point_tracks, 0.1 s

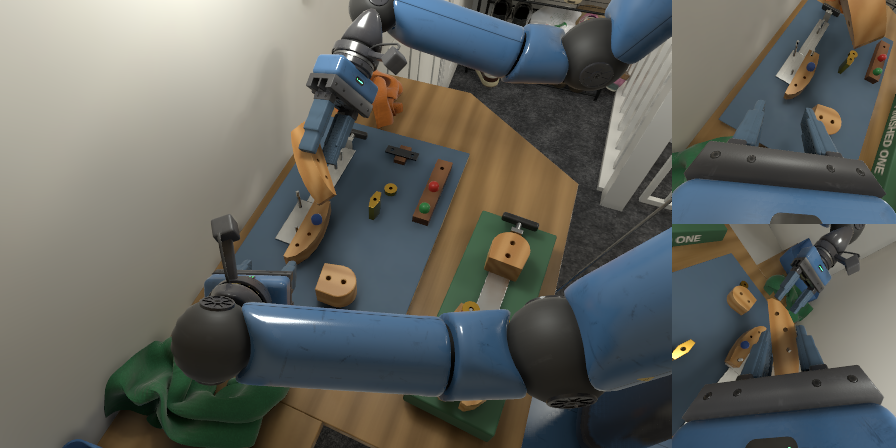R -23 -106 667, -35 93 -4, -59 -26 -76, 35. L -93 67 648, 8 -18 98, 100 2 -8, 52. Base. Camera 672, -6 -57 -82
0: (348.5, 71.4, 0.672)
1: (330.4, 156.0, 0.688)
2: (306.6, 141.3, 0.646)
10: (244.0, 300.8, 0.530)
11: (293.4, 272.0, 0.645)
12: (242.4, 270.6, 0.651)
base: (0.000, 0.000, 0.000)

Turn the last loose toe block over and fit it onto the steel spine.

0: (332.4, 73.0, 0.668)
1: (317.4, 158.2, 0.684)
2: (288.5, 145.6, 0.658)
10: (244.3, 300.8, 0.530)
11: (293.6, 271.9, 0.645)
12: (242.7, 270.7, 0.651)
